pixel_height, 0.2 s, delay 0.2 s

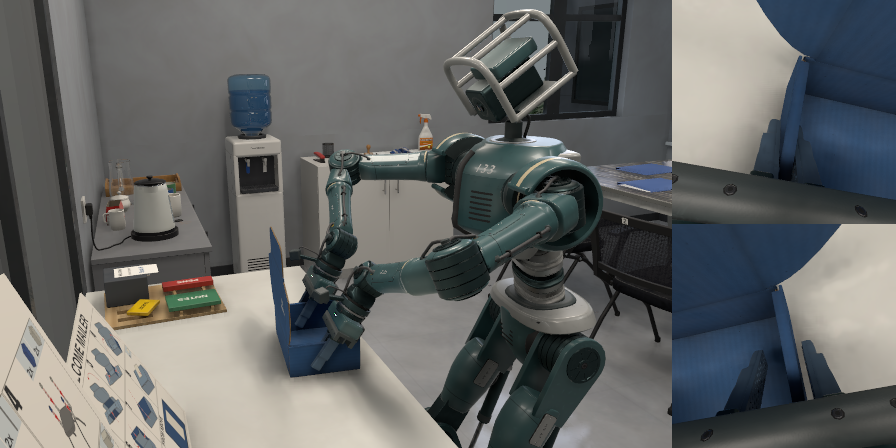R -100 599 1351, -51 85 -12, -22 0 97, 37. L -51 606 1145, -56 82 -12, -22 0 98, 9. Base. Camera 635, 0 26 97, 100 2 0

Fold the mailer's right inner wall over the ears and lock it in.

R299312047501500496500 L316361028500500500497 B500500500
